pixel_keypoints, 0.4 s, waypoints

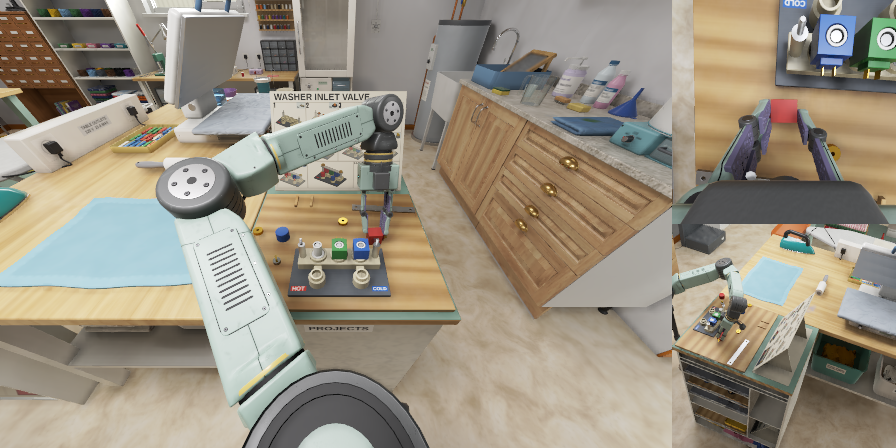R 96 2 554, 2 92 39, -100 4 -4, 34. Base. Head 0 43. Camera 435, 0 -73 -68

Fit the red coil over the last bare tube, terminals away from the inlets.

R540425497542498496534498499 B500500500 E500500
